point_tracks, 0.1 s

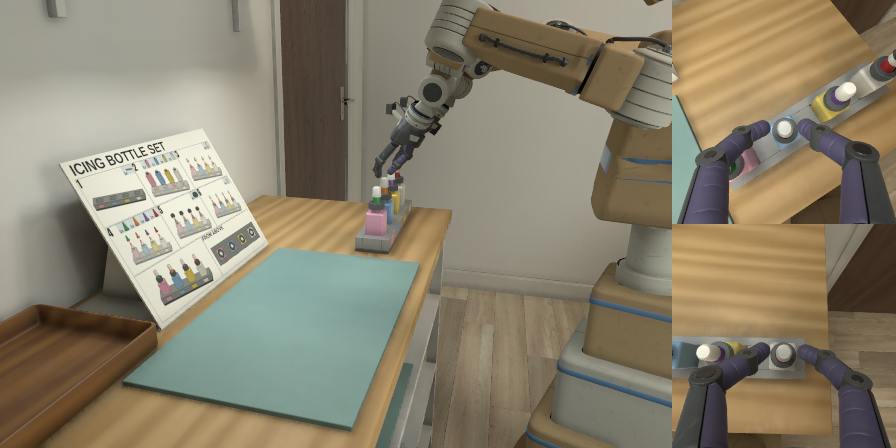R 167 -177 1418, -54 73 41, 29 -29 91, 26, tips 0 -22 146, 0 21 147. L 117 -125 1256, -39 67 63, 72 -21 67, 26, tips 0 21 146, 0 -21 147. Base. Camera 425, 0 -95 -30
0: (425.4, 119.5, 1.369)
1: (396.2, 157.8, 1.397)
2: (399.4, 154.7, 1.439)
3: (0.000, -0.022, 0.146)
4: (0.000, 0.021, 0.147)
10: (409.3, 130.2, 1.180)
11: (391.2, 168.5, 1.271)
12: (378.4, 171.4, 1.240)
13: (0.000, 0.021, 0.146)
14: (0.000, -0.021, 0.147)
base: (0.000, 0.000, 0.000)

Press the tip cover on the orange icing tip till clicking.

0: (425.4, 119.4, 1.369)
1: (396.6, 157.4, 1.402)
2: (399.2, 155.0, 1.435)
3: (0.000, -0.017, 0.146)
4: (0.000, 0.016, 0.147)
10: (409.4, 130.5, 1.180)
11: (389.9, 169.1, 1.268)
12: (379.9, 171.3, 1.244)
13: (0.000, 0.016, 0.146)
14: (0.000, -0.015, 0.147)
